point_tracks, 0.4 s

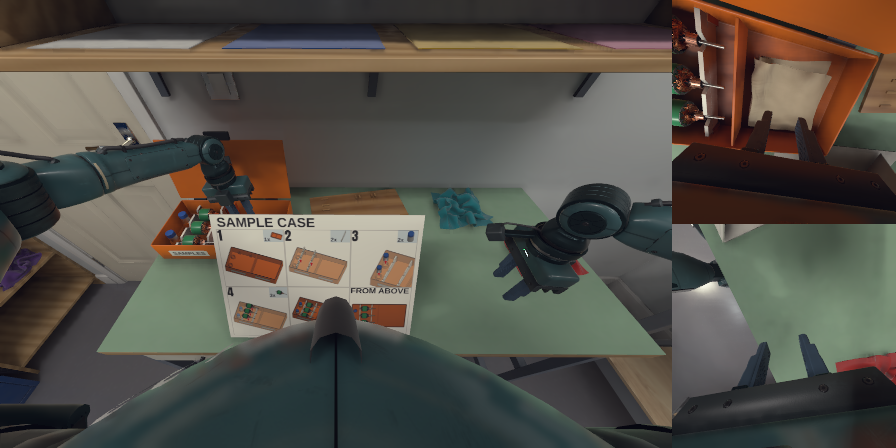R 350 123 461, -1 67 74, 10 -73 67, 41. L -269 -26 657, 12 67 73, 99 -8 -9, 33. Base. Head 0 48. Camera 577, 0 -67 -74
0: (545.8, 248.2, 0.372)
1: (511.3, 296.9, 0.440)
2: (499.1, 269.7, 0.482)
10: (223.6, 180.9, 0.570)
11: (252.1, 213.4, 0.655)
12: (234.7, 214.8, 0.660)
base: (0.000, 0.000, 0.000)
head: (0.000, 0.837)

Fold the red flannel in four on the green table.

0: (545.6, 248.3, 0.373)
1: (511.2, 297.0, 0.441)
2: (499.0, 269.8, 0.482)
10: (228.2, 168.3, 0.546)
11: (260.6, 202.6, 0.629)
12: (241.5, 205.4, 0.637)
head: (0.001, 0.837)
